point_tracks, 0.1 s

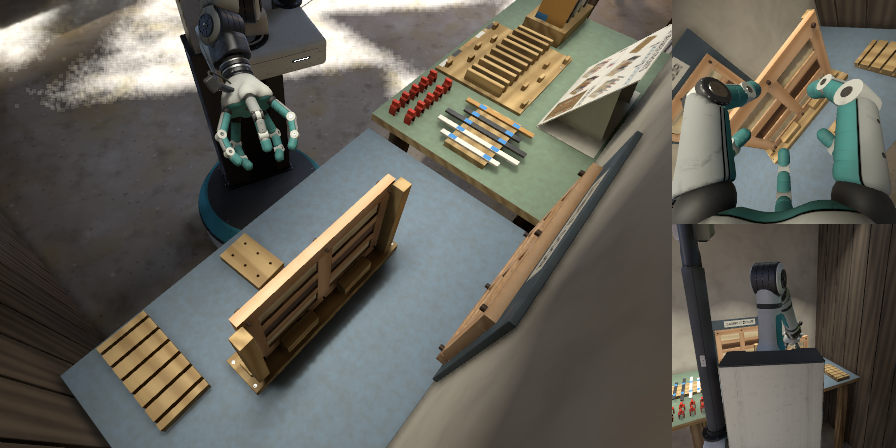R -137 -136 751, 33 95 -1, -24 9 97, 93, tips 0 -55 147, 52 -17 147, 32 44 147, -32 44 147, -51 -17 146. Base. Camera 934, 5 -53 -85
0: (243.1, 92.9, 0.752)
1: (265.3, 143.5, 0.697)
2: (261.7, 159.1, 0.806)
3: (0.000, -0.055, 0.147)
4: (0.052, -0.017, 0.147)
5: (0.032, 0.044, 0.147)
6: (-0.032, 0.044, 0.147)
7: (-0.051, -0.017, 0.146)
base: (0.000, 0.000, 0.000)

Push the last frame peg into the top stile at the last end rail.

done
